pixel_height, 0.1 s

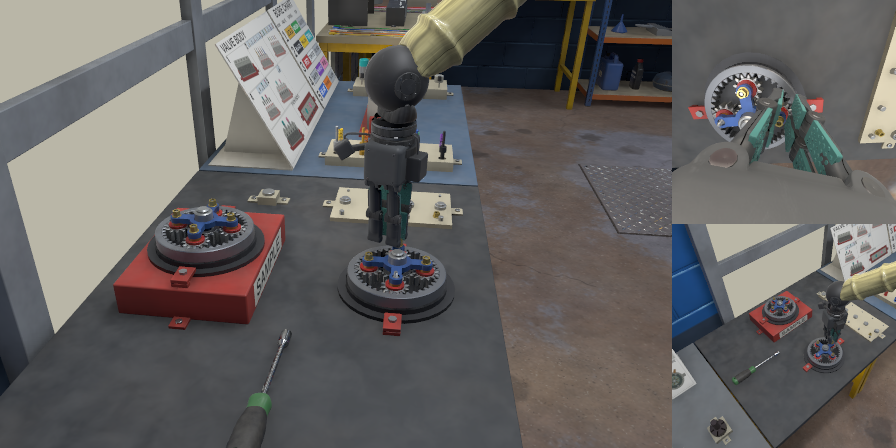R 80 436 797, -1 100 0, 47 0 88, 15. Base. Camera 509, 0 47 88, 100 0 0

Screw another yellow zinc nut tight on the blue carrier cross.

R386231072500441500500 B500500500
